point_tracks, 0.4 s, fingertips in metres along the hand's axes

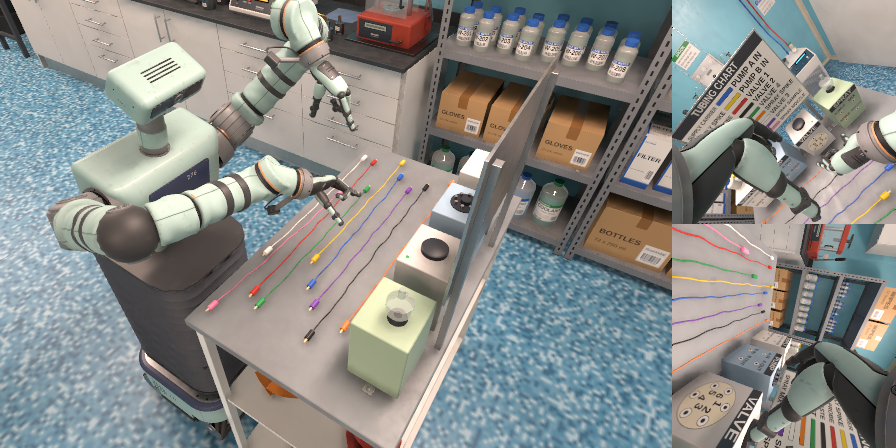R 30 -38 971, 74 64 18, 43 -67 61, 60, tips 13 -11 103, 13 88 104, 5 37 63. L -7 -215 894, -2 73 68, -84 -38 39, 60, tips 13 11 103, 13 -88 104, 5 -36 63. Base. Camera 864, 1 -73 -68
0: (307.8, 170.3, 0.949)
1: (340.7, 217.7, 0.946)
2: (355.3, 194.7, 0.995)
3 thumb: (0.013, -0.011, 0.103)
4 index: (0.013, 0.088, 0.104)
5 middle: (0.005, 0.037, 0.063)
10: (332.5, 61.8, 0.812)
11: (315.8, 113.5, 0.910)
12: (348.3, 124.6, 0.879)
13 thumb: (0.013, 0.011, 0.103)
14 index: (0.013, -0.088, 0.104)
15 middle: (0.005, -0.036, 0.063)
base: (0.000, 0.000, 0.000)

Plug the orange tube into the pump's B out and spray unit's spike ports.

0: (321.8, 180.8, 0.939)
1: (317.9, 236.3, 0.974)
2: (350.8, 225.3, 0.989)
3 thumb: (0.013, -0.010, 0.103)
4 index: (0.013, 0.089, 0.104)
10: (332.3, 61.7, 0.812)
11: (315.7, 113.5, 0.910)
12: (348.2, 124.5, 0.879)
13 thumb: (0.013, 0.010, 0.103)
14 index: (0.014, -0.089, 0.104)
